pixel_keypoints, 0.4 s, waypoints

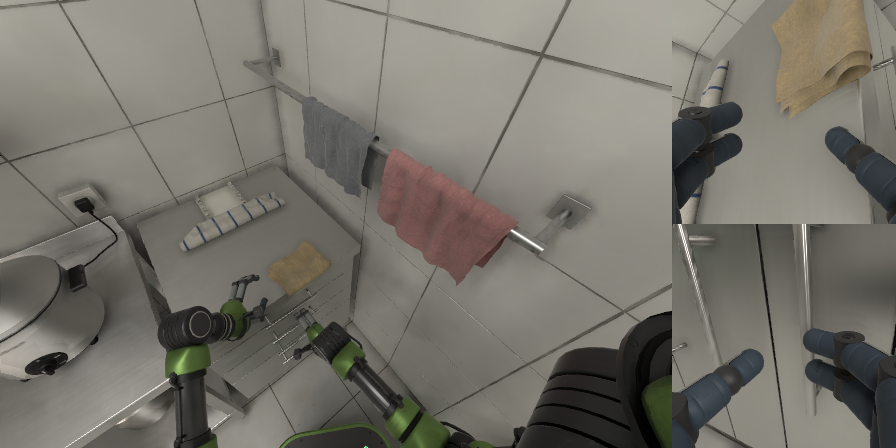R -107 313 882, -53 -17 83, -30 -87 -38, 26, tips 0 -22 145, 12 21 146, -12 21 147. L -217 187 758, 22 -36 91, 37 89 26, 54, tips 0 36 145, 12 -35 147, -12 -35 147. Base. Head -8 48. Camera 1038, 0 -67 -74

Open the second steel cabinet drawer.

R484682563t500500500i500500500m500500500 L397643501426613499416584502t500500500i500500500m500500500 B500500500 E499500
